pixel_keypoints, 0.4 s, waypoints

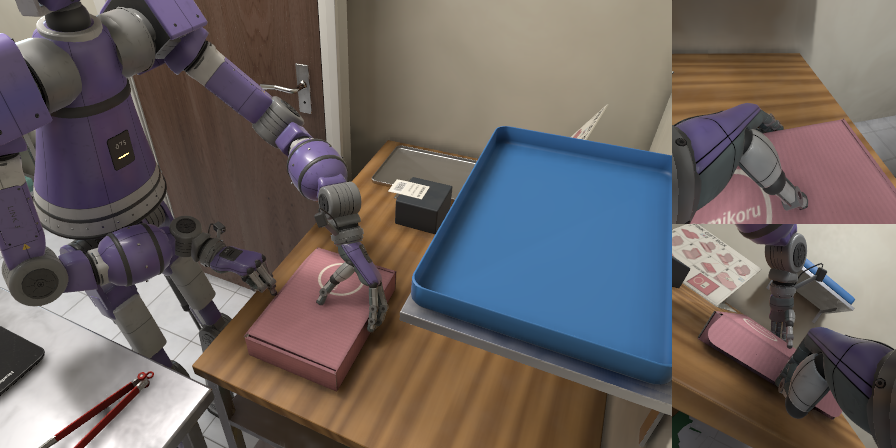R -137 145 1100, 55 78 29, 70 -24 -67, 0, tips 21 44 80, 18 45 124, 6 44 74, -10 40 66. L 20 174 1013, -38 91 16, -88 -41 24, 96, tips 16 8 123, 21 -106 124, 4 -106 125, -13 -107 121. Base. Camera 818, -4 -79 -62

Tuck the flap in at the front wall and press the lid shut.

R405547509438611505443608505t500500500i499504502m500500500r500500500 L536550497485609497535650500t496500499i500500500m500500500r500500500 B500500500
